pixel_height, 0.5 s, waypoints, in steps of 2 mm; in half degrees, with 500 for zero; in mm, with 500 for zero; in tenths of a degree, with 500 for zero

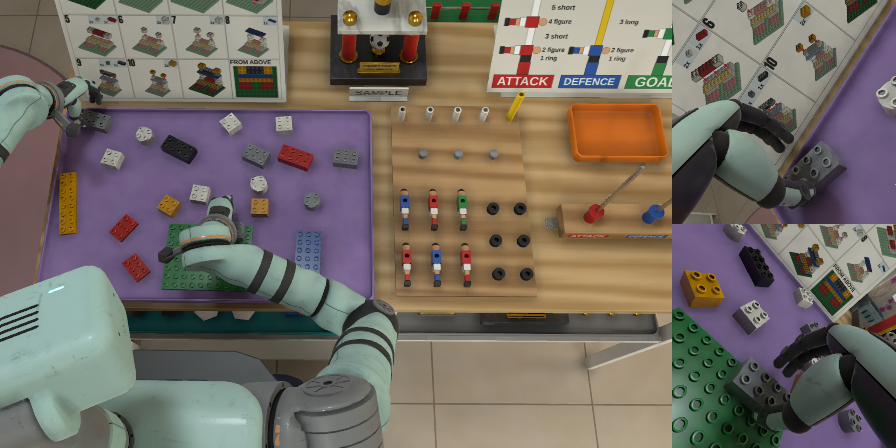R -202 1102 402, 1 100 1, 5 -1 100, 40, tips 13 12 104, 20 65 105, 6 65 105. L -479 1093 639, 0 100 0, -29 0 -96, 41, tips 12 -12 104, 20 -66 105, 5 -66 105. Base. Camera 1949, 0 94 35, 100 0 0

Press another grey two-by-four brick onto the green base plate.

R224223427500498500512t500493500i500509500m500509500 L088112425500500500501t500500500i500500500m500500500 B500500500
